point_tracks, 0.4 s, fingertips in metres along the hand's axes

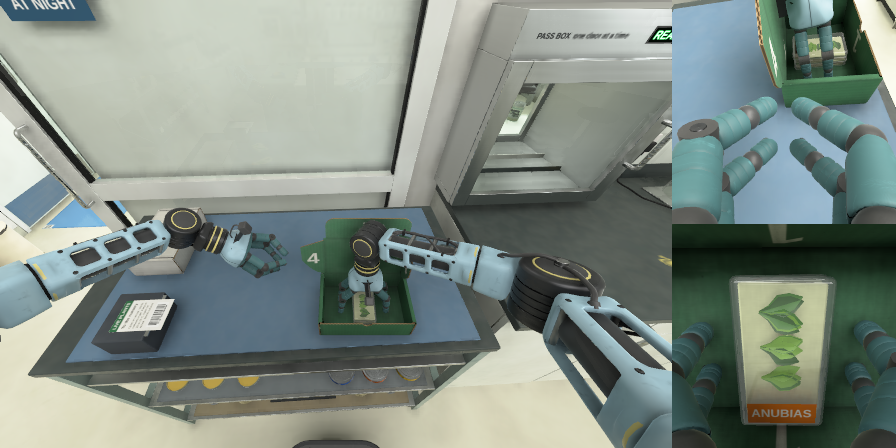R 72 213 665, 0 81 59, -100 0 -1, 102, tips 18 -59 131, 19 59 131, -19 59 131, -19 -60 131. L -143 90 613, 82 36 45, -1 78 -63, 10, tips 18 13 131, 19 -13 131, -19 -13 131, -19 13 131. Base. Head 0 45. Camera 1525, 0 -71 -71
0: (365.0, 271.0, 0.595)
1: (384.3, 301.9, 0.666)
2: (339.0, 302.0, 0.665)
3 thumb: (0.018, -0.059, 0.131)
4 index: (0.019, 0.059, 0.131)
5 middle: (-0.019, 0.059, 0.131)
6 ring: (-0.019, -0.060, 0.131)
10: (228.8, 243.3, 0.560)
11: (276.6, 264.3, 0.604)
12: (278.4, 254.0, 0.623)
13 thumb: (0.018, 0.013, 0.131)
14 index: (0.019, -0.013, 0.131)
15 middle: (-0.019, -0.013, 0.131)
16 ring: (-0.019, 0.013, 0.131)
base: (0.000, 0.000, 0.000)
head: (0.000, 0.784)

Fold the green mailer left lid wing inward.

0: (364.6, 272.5, 0.604)
1: (383.9, 303.3, 0.674)
2: (339.4, 303.6, 0.673)
3 thumb: (0.019, -0.059, 0.131)
5 middle: (-0.019, 0.062, 0.131)
6 ring: (-0.019, -0.056, 0.132)
10: (234.5, 237.8, 0.579)
11: (281.7, 257.1, 0.620)
12: (283.0, 247.3, 0.639)
head: (0.000, 0.783)
